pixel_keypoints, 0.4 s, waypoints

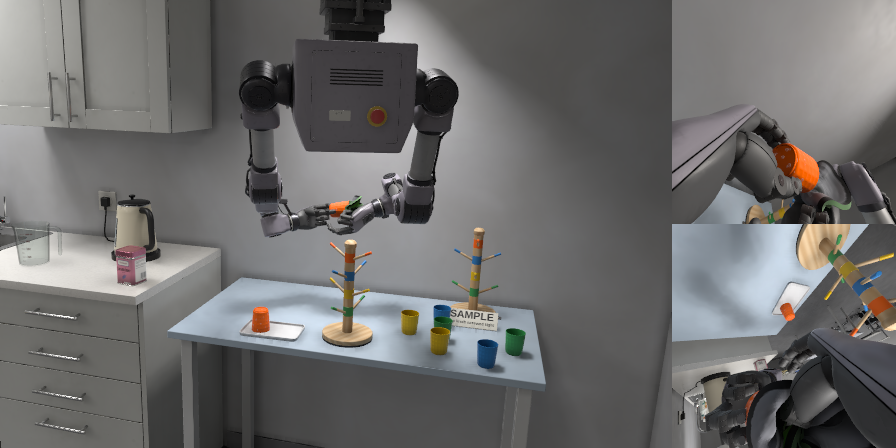R -5 -18 2062, -93 -17 32, -32 80 -51, 56, tips 15 12 124, 24 82 125, 5 82 125, -11 40 66, -27 38 59. L -6 -50 2089, 96 -11 -25, -22 21 -95, 42, tips 14 -15 125, 23 -72 126, 5 -73 125, -12 -43 56, -28 -40 50. Base. Camera 1568, 3 -98 -22

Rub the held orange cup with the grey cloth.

R535502504505481497500504505t498508500i500500500m500501500r500500500l500500499 L466483500496478504499475498t503465491i499514497m500514495r500500500l500501500
